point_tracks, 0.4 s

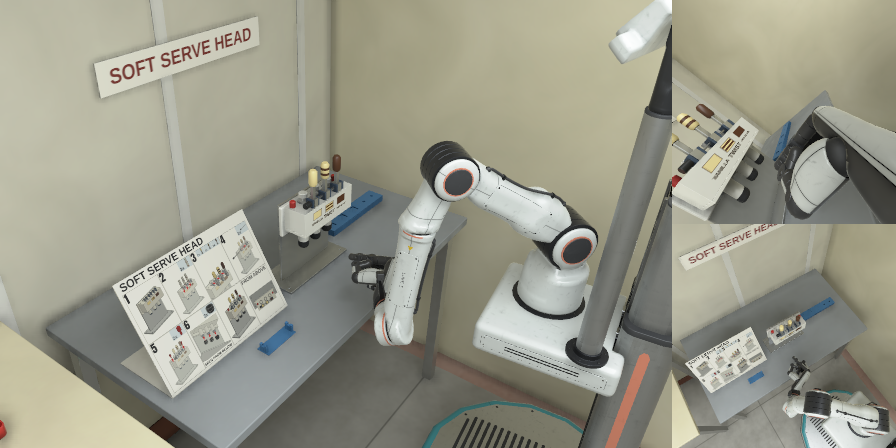R 50 95 1696, -70 -30 64, 71 -37 60, 0, tips 30 63 114, 25 67 176, 9 62 106, -14 57 94, -31 55 85. Base. Camera 1128, 1 -85 -53
0: (386.4, 273.4, 1.619)
1: (350.6, 259.2, 1.690)
2: (355.7, 256.2, 1.702)
3: (0.030, 0.063, 0.114)
4: (0.025, 0.067, 0.176)
5: (0.009, 0.062, 0.106)
6: (-0.014, 0.057, 0.094)
7: (-0.031, 0.055, 0.085)
base: (0.000, 0.000, 0.000)

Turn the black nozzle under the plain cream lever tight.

0: (394.2, 276.4, 1.603)
1: (357.9, 261.6, 1.674)
2: (363.0, 258.6, 1.686)
4: (0.024, 0.068, 0.177)
5: (0.009, 0.061, 0.105)
6: (-0.014, 0.058, 0.094)
7: (-0.032, 0.055, 0.086)
